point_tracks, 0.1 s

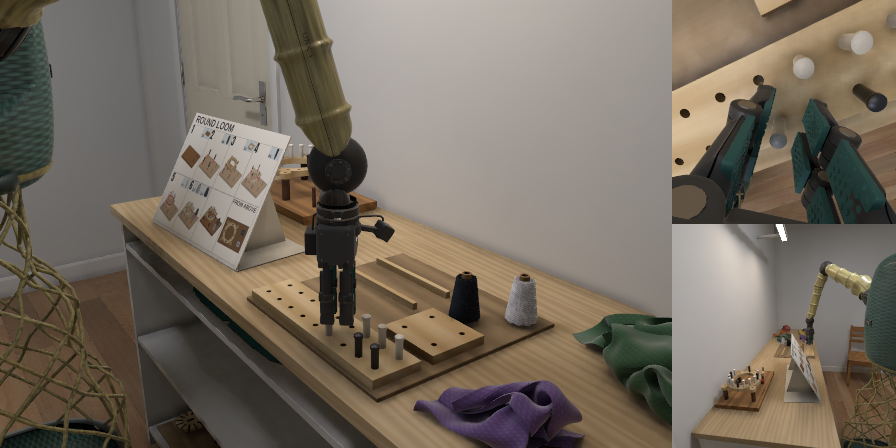R 4 133 998, 0 94 33, -11 33 -94, 26. Base. Camera 521, -1 -95 -33
0: (337.0, 235.8, 0.959)
1: (338.8, 301.0, 1.020)
2: (335.6, 314.3, 0.976)
base: (0.000, 0.000, 0.000)

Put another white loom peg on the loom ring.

0: (337.2, 235.7, 0.959)
1: (338.4, 303.6, 1.011)
2: (336.5, 311.4, 0.985)
